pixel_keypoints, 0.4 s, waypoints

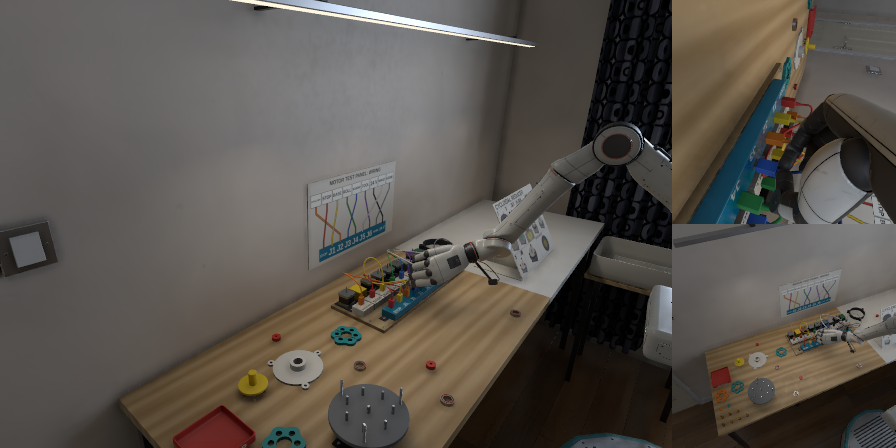R 254 185 1354, -63 29 72, -68 22 -70, 0, tips 23 56 154, 26 76 156, 9 62 102, -14 57 90, -30 56 82. Base. Camera 717, 1 -94 -35

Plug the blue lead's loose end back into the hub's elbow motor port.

R604577504577587503574590503t501504499i501495498m500500499r500500499l500500499 B500500500
